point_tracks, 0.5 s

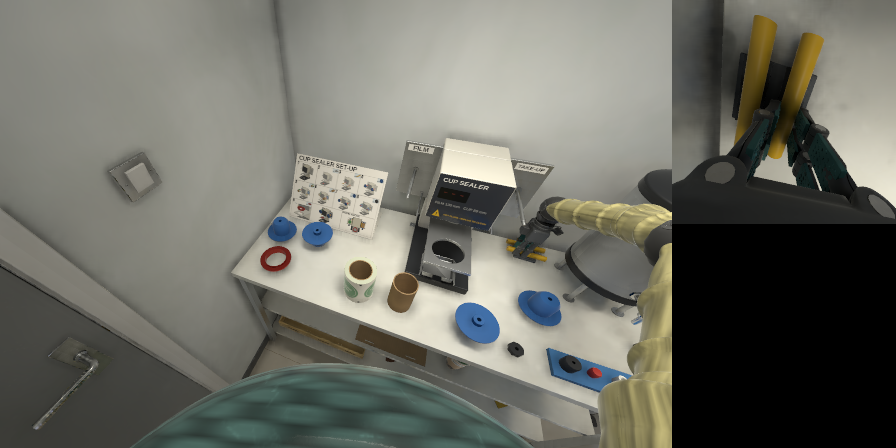R 770 108 1033, 0 70 71, -42 65 -63, 21. Base. Camera 847, 0 -70 -72
0: (536.3, 229.4, 0.947)
1: (519.4, 245.5, 1.046)
2: (519.9, 252.5, 1.020)
base: (0.000, 0.000, 0.000)

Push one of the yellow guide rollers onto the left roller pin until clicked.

0: (540.5, 228.4, 0.912)
1: (522.6, 245.9, 1.007)
2: (524.3, 249.9, 0.994)
